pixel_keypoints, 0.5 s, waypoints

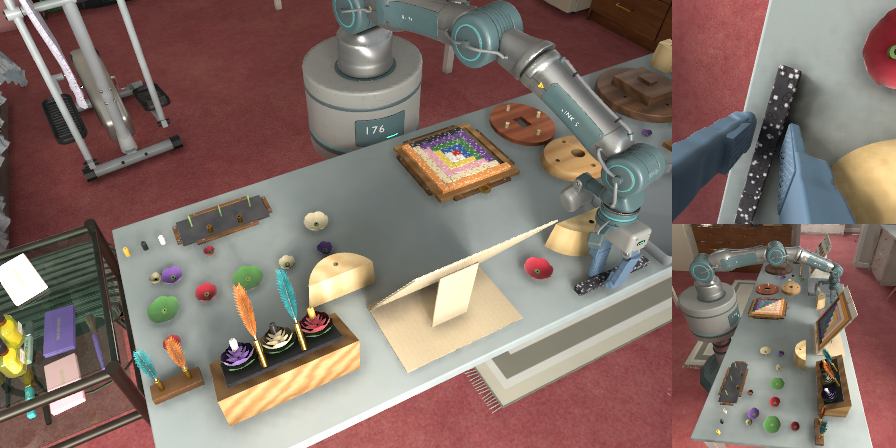R 536 95 1030, 10 76 64, -41 -56 72, 27. Base. Camera 860, -5 -68 -73

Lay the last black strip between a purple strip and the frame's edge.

R773505504765578510753563499 B500500500
